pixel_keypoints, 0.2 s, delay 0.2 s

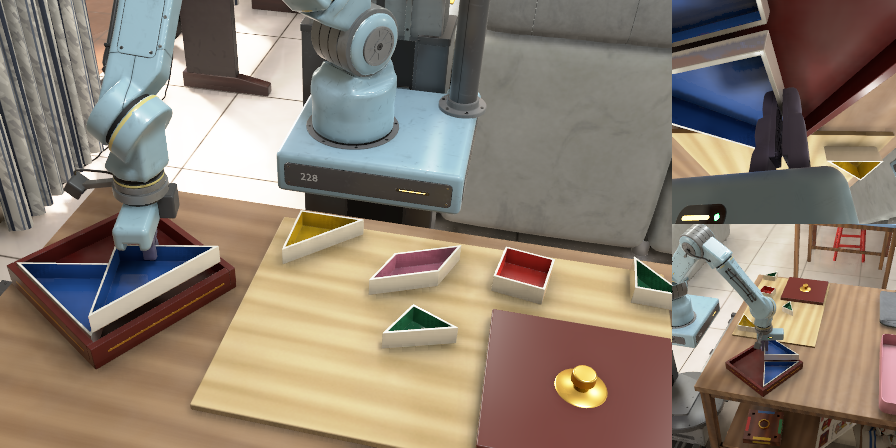R -248 31 1031, -2 80 60, 1 -60 80, 2. Camera 718, 1 -80 -60

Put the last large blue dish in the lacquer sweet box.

R306448516317564517319551513
